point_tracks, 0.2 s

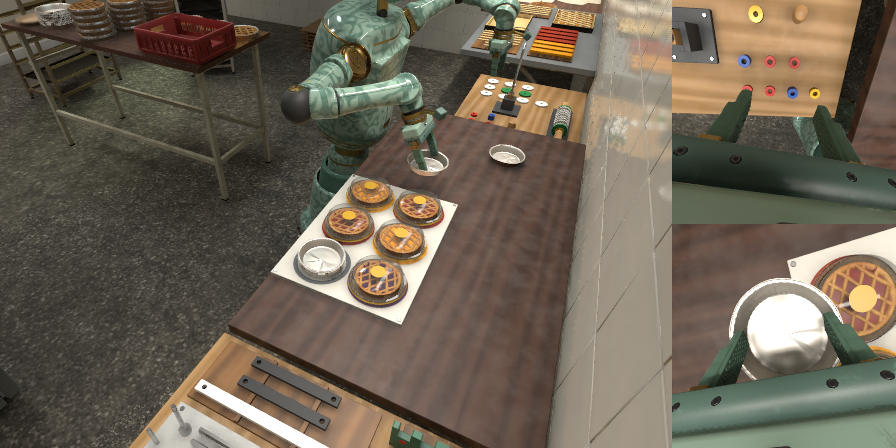R 265 -185 1226, 38 81 44, -49 58 -65, 83. L 632 -602 1677, 7 78 62, -61 52 -60, 68. Base. Camera 790, 0 -75 -66
0: (415.2, 119.8, 1.174)
1: (433.8, 150.0, 1.260)
2: (421.3, 167.2, 1.192)
10: (501.8, 37.0, 1.603)
11: (492.1, 72.8, 1.651)
12: (500.7, 65.9, 1.703)
base: (0.000, 0.000, 0.000)

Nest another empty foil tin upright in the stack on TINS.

0: (401.5, 126.8, 1.149)
1: (423.1, 159.2, 1.227)
2: (403.5, 175.9, 1.165)
10: (501.8, 37.0, 1.603)
11: (492.1, 72.7, 1.651)
12: (500.7, 65.8, 1.703)
